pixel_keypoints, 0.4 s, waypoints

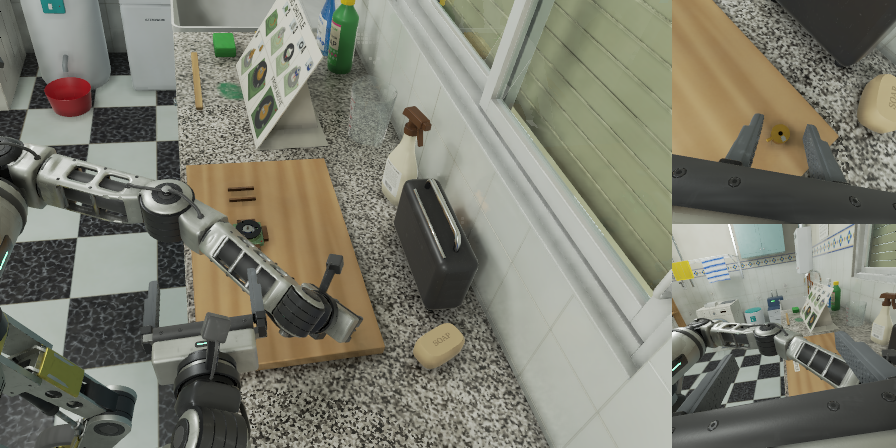R -166 78 705, -20 -66 72, 98 -12 16, 110. L 16 163 1031, 34 15 93, 78 50 -37, 46. Base. Camera 1798, 11 -70 -70

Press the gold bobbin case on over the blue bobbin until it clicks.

R371711500 L482645520520651519497626516 B500500500
